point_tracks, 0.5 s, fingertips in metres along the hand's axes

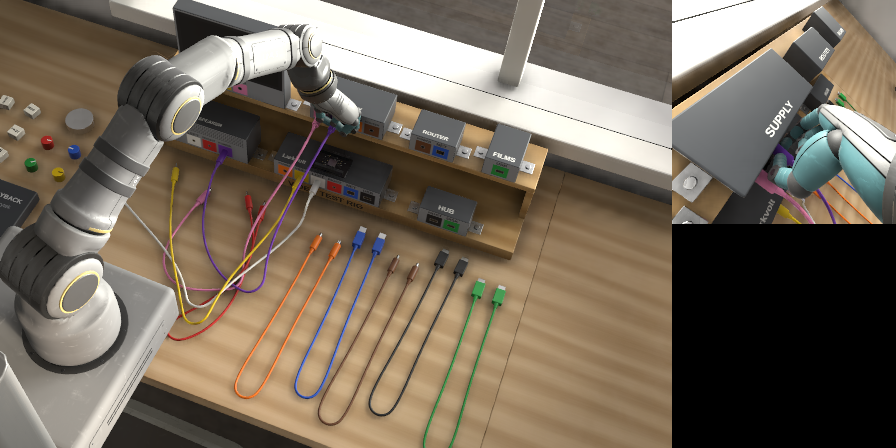R -5 -165 1623, -23 37 90, 88 47 4, 0, tips 14 30 90, 15 47 93, 6 37 53. Base. Camera 2160, 4 -56 -83
0: (349.2, 92.9, 1.515)
1: (327.1, 124.4, 1.622)
2: (337.4, 129.8, 1.623)
3 thumb: (0.014, 0.030, 0.090)
4 index: (0.015, 0.047, 0.093)
5 middle: (0.006, 0.037, 0.053)
base: (0.000, 0.000, 0.000)

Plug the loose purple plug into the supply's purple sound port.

0: (347.6, 85.5, 1.522)
1: (325.5, 117.2, 1.630)
2: (335.8, 122.5, 1.631)
3 thumb: (0.019, 0.053, 0.073)
4 index: (0.022, 0.022, 0.071)
